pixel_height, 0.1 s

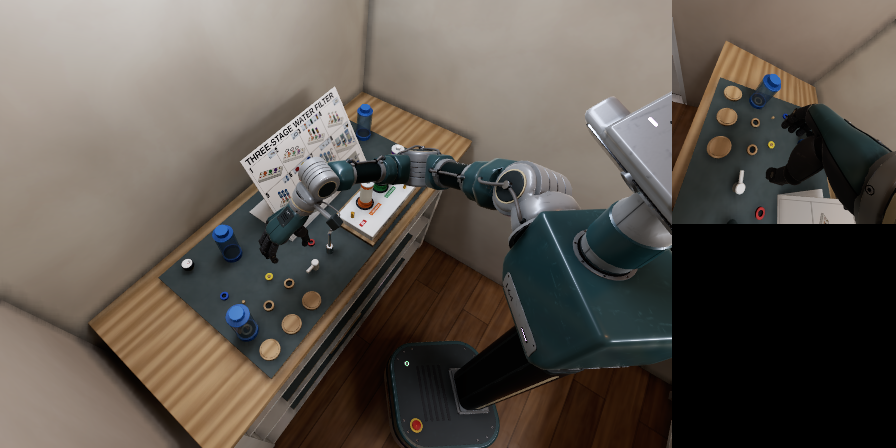R -119 761 443, 1 100 1, -86 2 -50, 70, tips 15 4 124, 21 89 125, 4 90 125, -12 90 121, -28 92 108. Base. Camera 954, 0 82 57, 100 0 0

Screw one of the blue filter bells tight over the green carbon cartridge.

R271266194499475501501t500500500i500500500m500501500r500501500 B500500500
